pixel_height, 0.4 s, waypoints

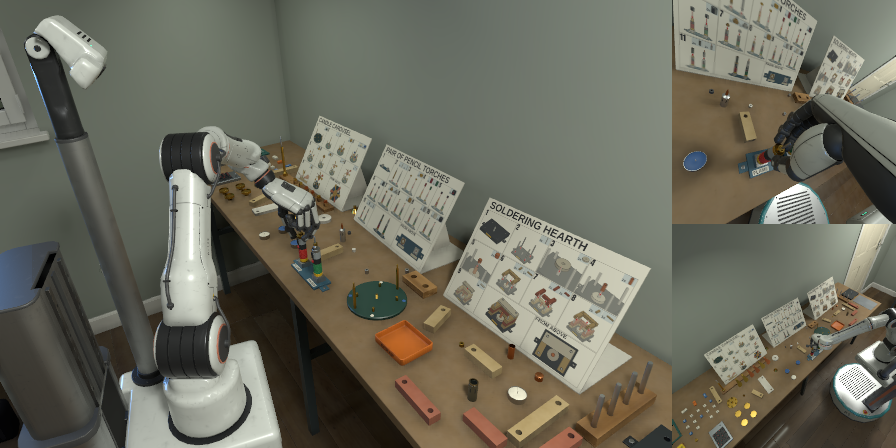R -155 701 1250, 0 100 1, 98 0 -20, 19, tips 21 44 177, 34 86 178, 9 82 178, -14 57 94, -30 55 84. Base. Camera 827, -3 48 88, 100 7 0

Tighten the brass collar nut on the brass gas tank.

R299232126500500500482t501511497i499497499m500496498r500501496l501501497 B500500500
